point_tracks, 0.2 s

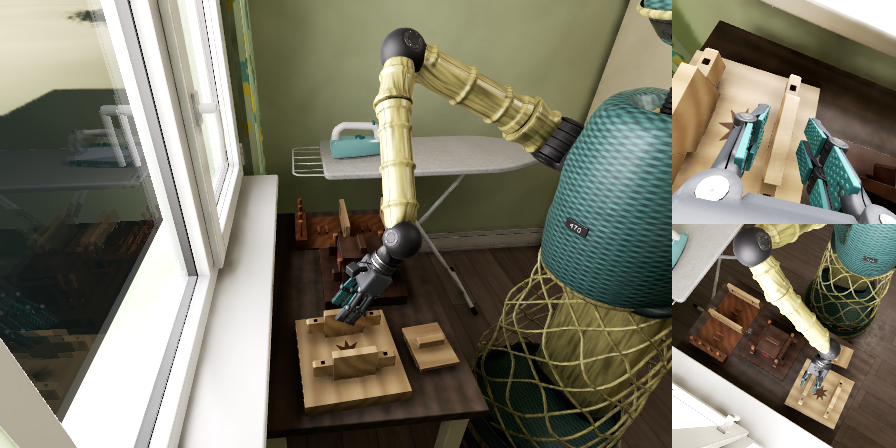R 24 207 946, -53 75 40, -17 -55 82, 45. Camera 1557, 1 -83 -55
0: (372.7, 273.5, 0.899)
1: (347.2, 317.3, 0.920)
2: (342.3, 298.0, 0.973)

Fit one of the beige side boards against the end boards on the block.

0: (373.3, 255.8, 0.885)
1: (347.5, 300.7, 0.907)
2: (342.5, 282.0, 0.959)
